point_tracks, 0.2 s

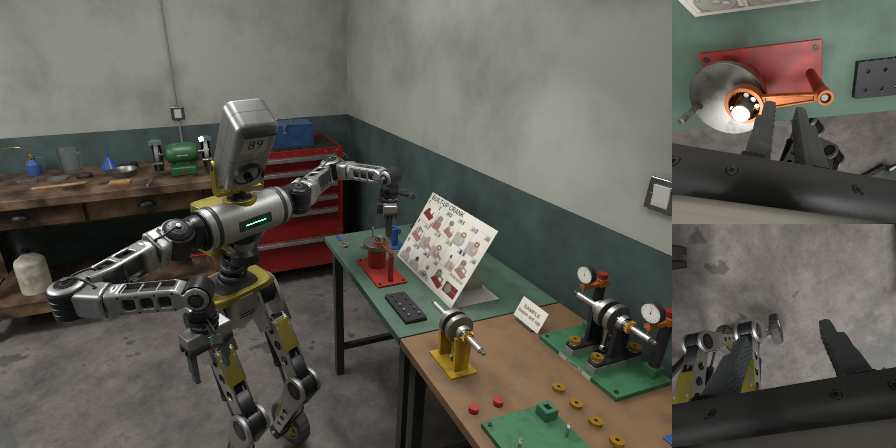R -295 343 1056, 2 92 39, -69 29 -66, 70. L 193 28 1641, 2 92 39, -2 39 -92, 19. Base. Camera 850, -2 -92 -39
0: (203.7, 325.6, 1.010)
1: (226.7, 358.3, 1.086)
2: (193.5, 377.8, 1.026)
10: (388.4, 200.0, 1.595)
11: (387.9, 232.9, 1.623)
12: (387.1, 228.6, 1.659)
base: (0.000, 0.000, 0.000)

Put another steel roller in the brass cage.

0: (203.8, 325.6, 1.010)
1: (226.8, 358.4, 1.086)
2: (193.6, 377.8, 1.027)
10: (390.7, 208.7, 1.553)
11: (390.1, 242.3, 1.582)
12: (389.1, 237.8, 1.617)
